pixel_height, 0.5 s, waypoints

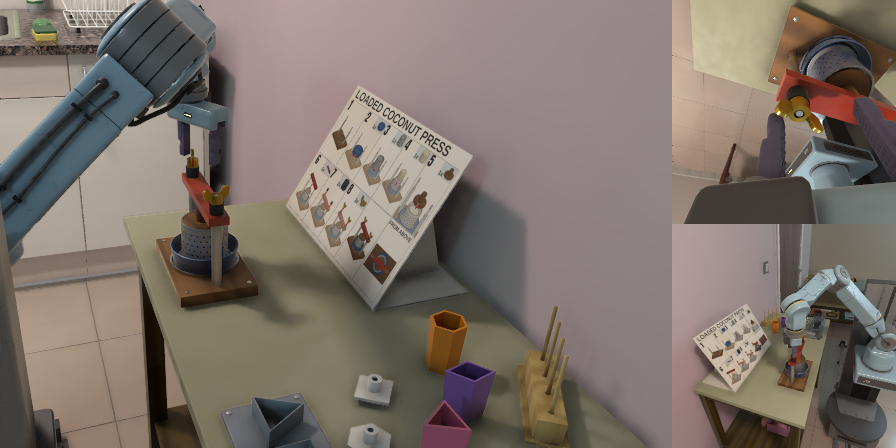R -224 417 1097, 0 100 0, 83 0 -55, 56. Camera 612, 3 44 90, 100 -8 0

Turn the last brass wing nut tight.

R189148193500542500474
